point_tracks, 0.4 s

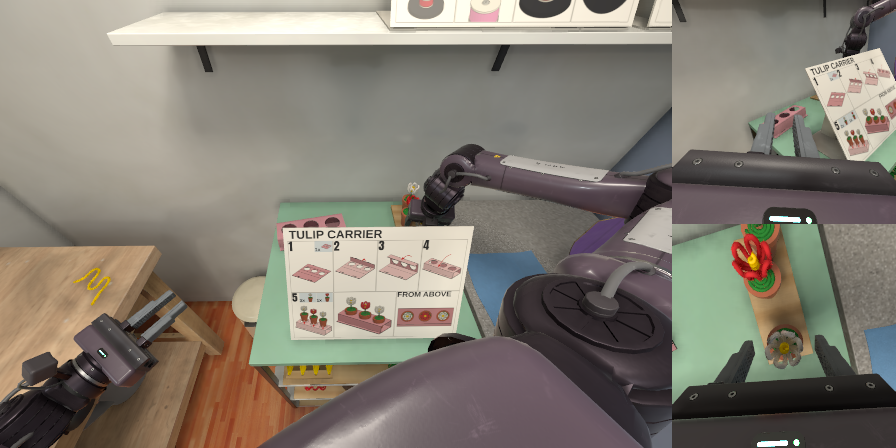R 259 6 757, 6 39 92, 99 12 -12, 74. L -298 145 457, 56 -60 57, 80 56 -19, 22. Base. Head -32 47. Camera 1544, 0 -67 -74
0: (431.9, 207.3, 0.647)
1: (404.4, 223.2, 0.763)
2: (436.4, 227.0, 0.752)
10: (100.6, 362.3, 0.389)
11: (180.0, 309.2, 0.453)
12: (164.6, 295.0, 0.461)
base: (0.000, 0.000, 0.000)
head: (-0.551, 0.828)

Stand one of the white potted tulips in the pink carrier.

0: (427.8, 217.6, 0.676)
1: (401.8, 231.1, 0.792)
2: (432.5, 234.9, 0.782)
10: (100.7, 362.4, 0.389)
11: (180.0, 309.2, 0.453)
12: (164.6, 295.1, 0.461)
